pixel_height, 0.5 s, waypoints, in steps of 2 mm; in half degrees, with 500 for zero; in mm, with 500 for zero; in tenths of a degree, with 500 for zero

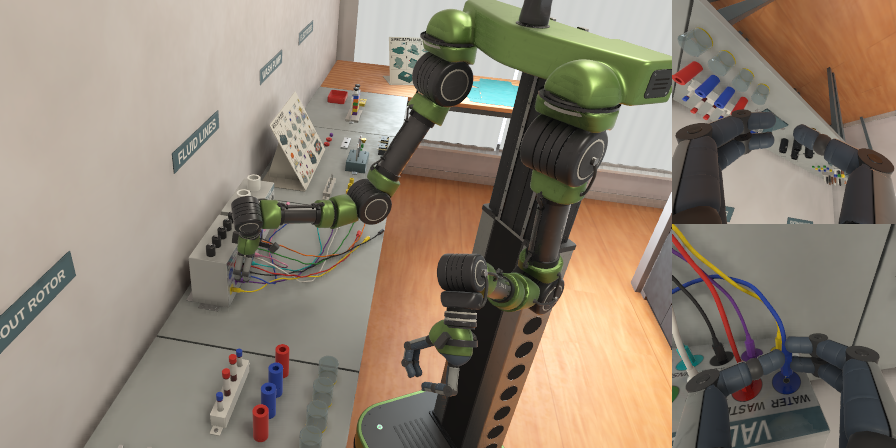R -196 945 1203, -11 99 -13, -11 -14 -98, 2, tips 0 -8 125, 12 10 130, -12 12 131. L 213 807 724, -46 88 -12, 51 15 -84, 17, tips 0 18 129, 12 -16 130, -12 -16 130. Base. Camera 1895, 4 53 85, 100 -7 0

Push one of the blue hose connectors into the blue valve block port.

R234274476500502497498t500518485i500482488m500480488 L417382544500500500501t500500500i500500500m500500500 B500500500
